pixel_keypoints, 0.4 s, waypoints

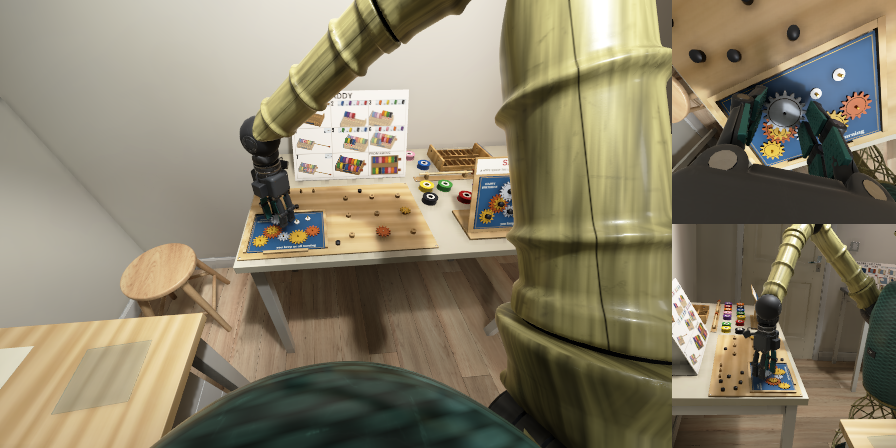R -166 -27 675, 1 72 69, 81 40 -42, 52. Camera 1300, 0 -71 -70

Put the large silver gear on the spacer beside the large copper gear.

R435435506436481503452493508
